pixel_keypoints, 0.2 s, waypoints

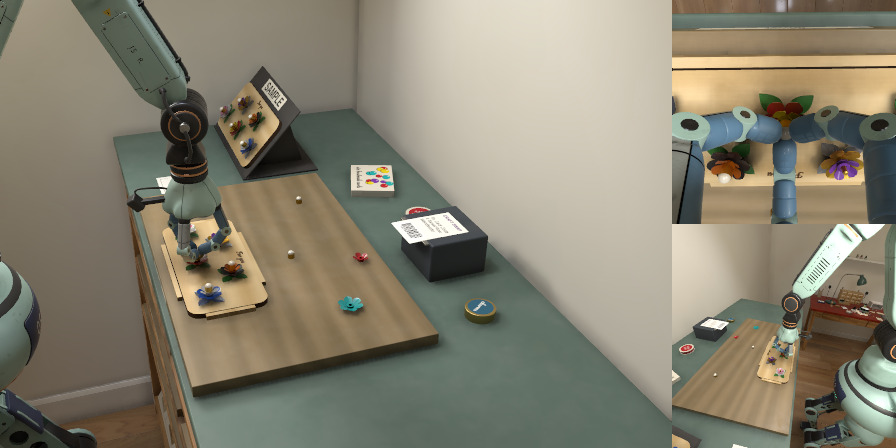R -237 52 1352, -1 87 49, 19 -48 85, 6, tips 0 -11 132, 10 7 132, -9 5 132. Base. Camera 761, 1 -87 -49

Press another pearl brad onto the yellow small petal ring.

R355456502359553504363544500t500511492i485490488m512494491 B500500500
